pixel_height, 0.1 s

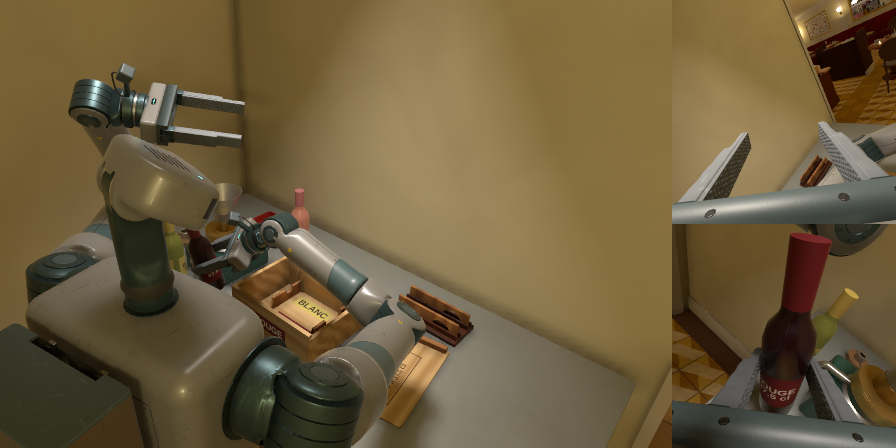R -317 722 1051, -79 53 29, 17 -26 95, 58. L -183 323 936, 98 16 13, 8 31 -95, 94. Base. Camera 894, 1 50 87, 100 -3 0

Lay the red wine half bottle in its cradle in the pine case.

R206254190515483491490 L219144518495495505500 B500500500
